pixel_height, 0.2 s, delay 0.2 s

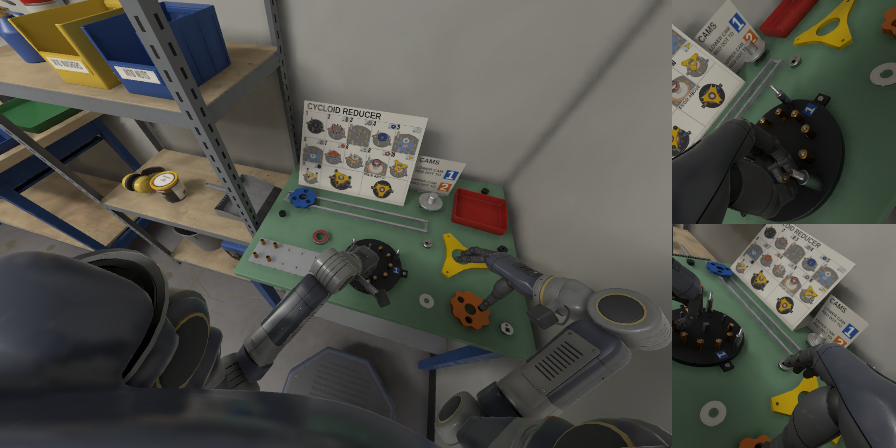R 326 516 206, -23 97 10, -23 -16 96, 96, tips 15 -12 123, 21 106 124, 4 106 125, -13 107 122, -28 104 102. L 78 607 260, 0 100 0, -63 0 -78, 3, tips 15 -38 124, 23 -55 124, 6 -55 126, -10 -43 56, -22 -42 51. Base. Head 16 54. Camera 643, 0 81 59, 100 0 0

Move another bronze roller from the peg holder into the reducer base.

R471280128500500500500 L362274036500500500504t500503500i500498500m500498500r500501500l501501501 B500500500
